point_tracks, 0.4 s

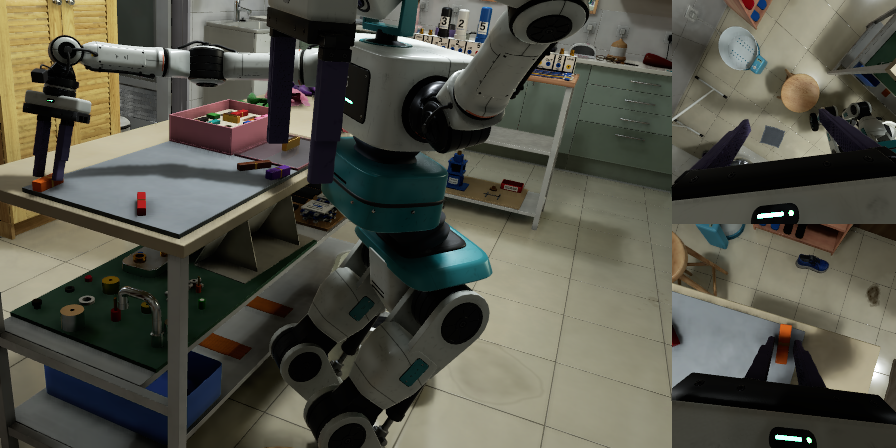R -614 -109 1313, -18 98 9, -96 -19 20, 35. L -41 -79 658, -10 92 38, -38 -39 84, 128. Base. Camera 508, 10 -92 -38
0: (55.2, 116.1, 1.302)
1: (58.7, 174.4, 1.307)
2: (36.2, 169.8, 1.318)
10: (306.1, 32.8, 0.612)
11: (275.8, 130.6, 0.720)
12: (321.6, 171.4, 0.596)
base: (0.000, 0.000, 0.000)

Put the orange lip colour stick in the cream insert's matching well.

0: (55.8, 118.3, 1.304)
1: (55.5, 175.7, 1.311)
2: (40.3, 172.6, 1.318)
10: (306.5, 32.7, 0.612)
11: (276.0, 130.5, 0.720)
12: (321.9, 171.3, 0.596)
